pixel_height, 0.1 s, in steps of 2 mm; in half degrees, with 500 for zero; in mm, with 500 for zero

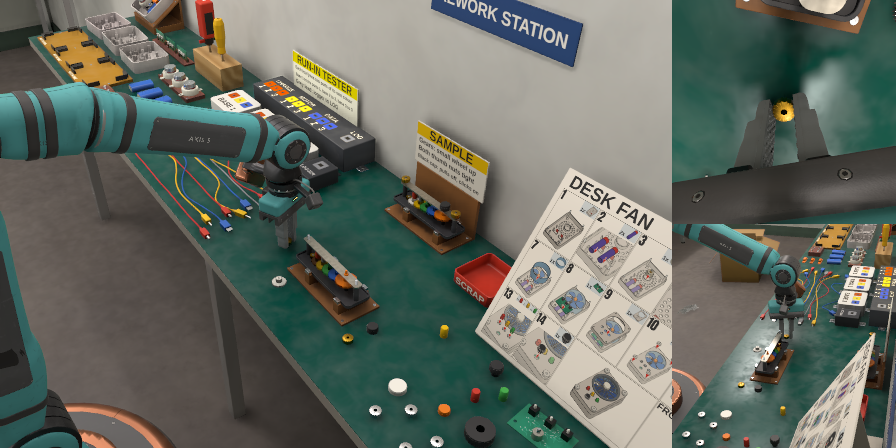R -101 820 1050, 0 100 -1, -52 -1 -85, 17. Camera 1639, 0 60 80, 100 0 0

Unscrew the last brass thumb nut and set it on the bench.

R286239407501504500483
